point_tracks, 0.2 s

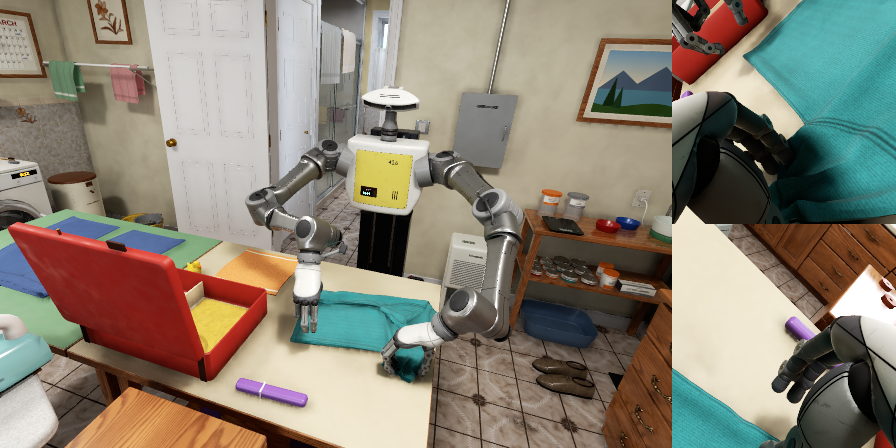R -64 251 915, -4 89 44, -8 44 -89, 42, tips 14 21 134, 26 80 135, 7 80 135, -10 43 71. L 176 350 859, -6 93 35, 96 15 -25, 52, tips 13 -17 134, 25 -85 136, 6 -85 135, -11 -86 132. Base. Camera 1497, 4 -92 -40
0: (311.0, 281.1, 0.862)
1: (312.3, 310.7, 0.943)
2: (308.8, 327.0, 0.887)
3: (0.014, 0.021, 0.134)
4: (0.026, 0.080, 0.135)
5: (0.007, 0.080, 0.135)
6: (-0.010, 0.043, 0.071)
10: (413.3, 324.9, 0.816)
11: (421.4, 369.1, 0.850)
12: (391.9, 361.6, 0.868)
13: (0.013, -0.017, 0.134)
14: (0.025, -0.085, 0.136)
15: (0.006, -0.085, 0.135)
16: (-0.011, -0.086, 0.132)
base: (0.000, 0.000, 0.000)

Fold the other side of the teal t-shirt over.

0: (311.0, 281.1, 0.862)
1: (312.2, 310.7, 0.943)
2: (308.8, 327.0, 0.888)
4: (0.025, 0.080, 0.135)
10: (414.4, 324.9, 0.816)
11: (420.5, 368.6, 0.850)
12: (394.9, 362.2, 0.866)
13: (0.014, -0.021, 0.134)
14: (0.025, -0.080, 0.136)
15: (0.006, -0.081, 0.135)
16: (-0.011, -0.081, 0.132)
